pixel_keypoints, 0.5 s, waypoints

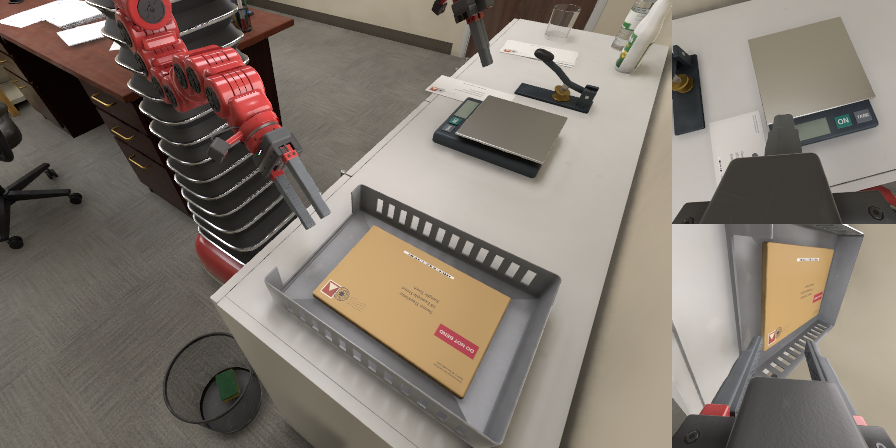R -34 -13 538, 54 84 -2, 44 -29 -85, 49. L 344 -374 779, 42 85 32, -73 53 -44, 0. Camera 1335, -2 -66 -75

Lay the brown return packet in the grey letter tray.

R425370489459477489474453488 L633172500
